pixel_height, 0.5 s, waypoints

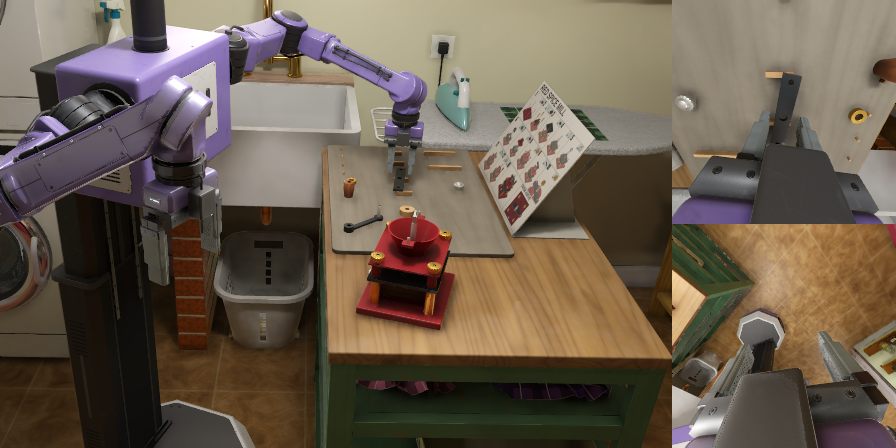R -183 542 882, 0 100 0, -53 0 -85, 94. L 202 789 1764, 0 100 0, -99 0 13, 40. Base. Camera 851, 2 48 88, 100 -4 0

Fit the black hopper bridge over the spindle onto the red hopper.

R185256309 L399176037 B500500500
